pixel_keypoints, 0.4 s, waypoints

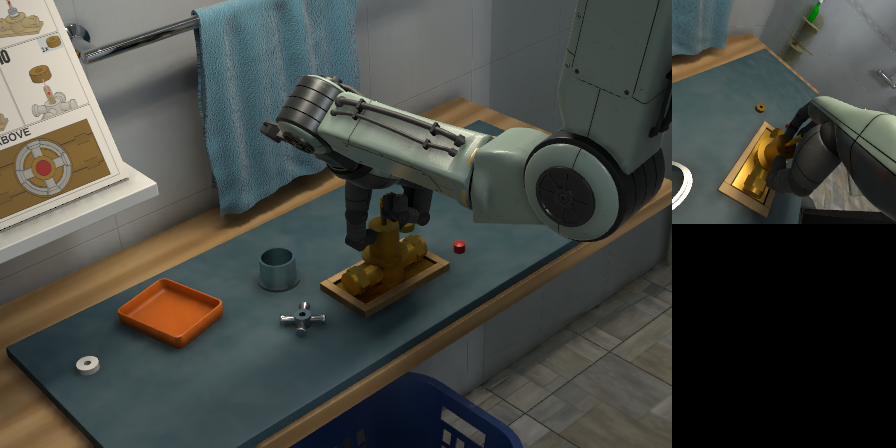R 68 18 1340, 6 85 53, 73 -39 55, 18, tips 25 30 129, 25 81 130, 8 53 76, -13 50 68. Camera 814, -6 -85 -53

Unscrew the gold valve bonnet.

R547398502545525503555512500t500529487i504471484m500500500r500502499
